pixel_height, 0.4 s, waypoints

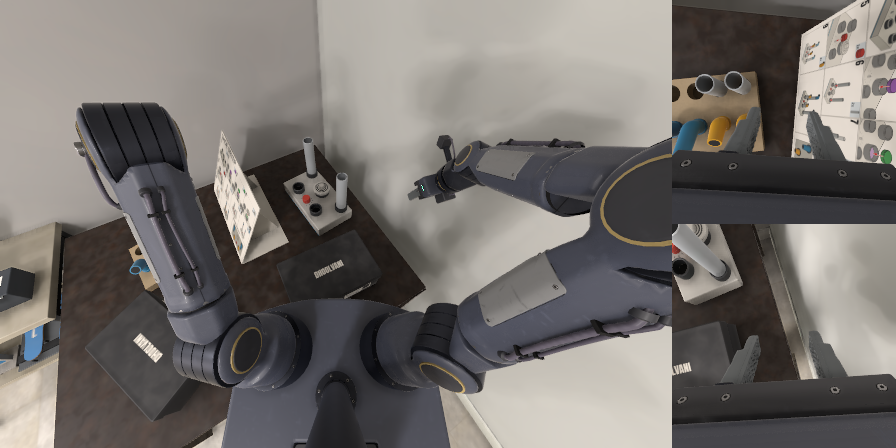R 247 510 410, -13 91 41, 95 0 30, 53. L -511 574 484, -22 90 37, 87 1 50, 50. Base. Head 0 59. Camera 847, 0 86 52, 100 0 0

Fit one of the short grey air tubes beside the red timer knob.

R420192337 L168209156505474502500 B500500500
